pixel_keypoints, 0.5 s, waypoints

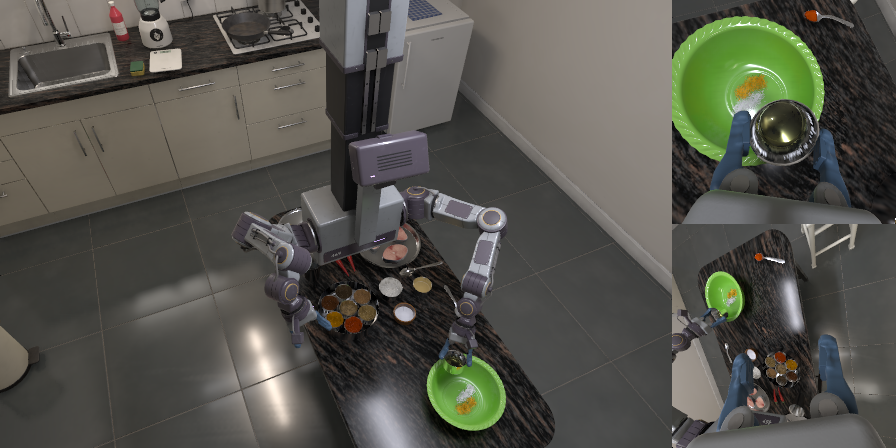R -60 273 1173, 35 72 60, -87 48 -7, 72. L 368 414 1450, -18 95 25, -96 -22 16, 69. Base. Camera 2305, 1 -66 -76

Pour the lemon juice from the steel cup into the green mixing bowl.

R456618500 L642665503620720473647730473 B500500500
